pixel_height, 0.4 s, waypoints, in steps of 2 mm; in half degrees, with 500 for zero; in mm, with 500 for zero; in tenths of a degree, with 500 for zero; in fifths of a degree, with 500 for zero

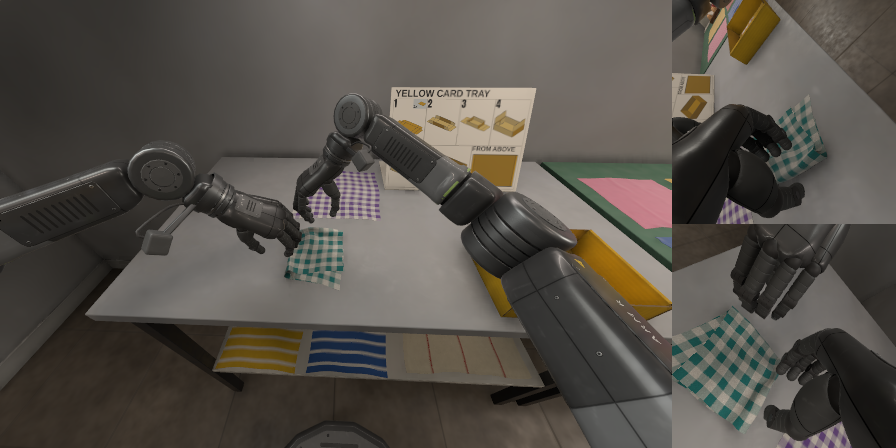R -36 345 396, 12 99 4, -98 13 -16, 37, tips 15 21 124, 21 73 125, 4 74 125, -12 75 122, -27 76 109. L -127 349 294, 1 98 19, -100 1 2, 39, tips 15 -20 124, 21 -74 125, 4 -74 125, -13 -75 122, -28 -77 109. Base. Head 2 34. Camera 1270, 0 69 73, 100 0 0

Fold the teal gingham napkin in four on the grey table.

R304219456497522514502t500498500i500502500m500499500r500500500l500500500 L290252450501507497501t500500500i500500500m500500500r500501500l500501500 E499500
